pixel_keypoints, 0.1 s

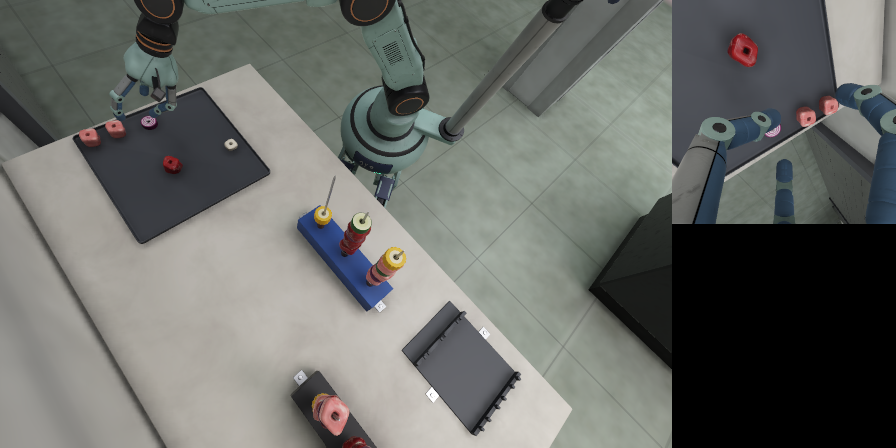R -415 -254 691, -50 52 69, -86 -39 -33, 69, tips 0 -12 146, 50 29 147, -50 29 147. Base. Camera 743, 16 -41 -90

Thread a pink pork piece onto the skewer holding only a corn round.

R306258556316342540272302532t500500500i500500500m500500500 B500500500
